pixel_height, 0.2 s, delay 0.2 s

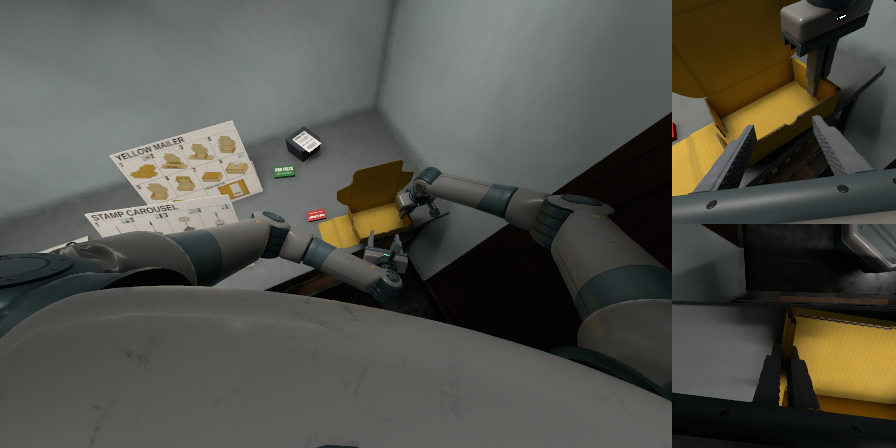R 274 846 464, -3 99 10, -96 0 -29, 8. L 173 783 340, 16 57 80, 98 0 -20, 78. Base. Camera 874, 0 90 45, 100 0 0

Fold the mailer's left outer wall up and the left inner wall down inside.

R402214028498498504492 L355250065489497503500 B500500500
